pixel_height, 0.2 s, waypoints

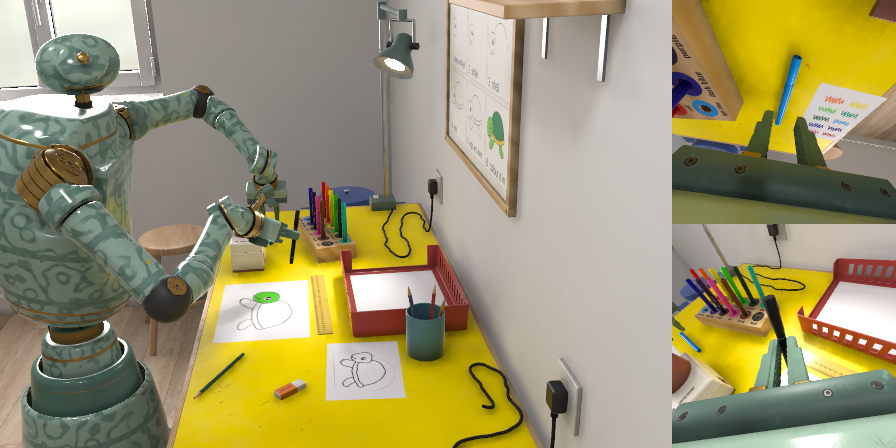R -134 625 1641, 63 47 62, 69 2 -73, 9. L -221 698 1984, 0 90 43, -100 0 -1, 27. Base. Camera 769, -2 35 94, 100 4 0

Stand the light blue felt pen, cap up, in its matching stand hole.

R291222153510500487491 B500500500
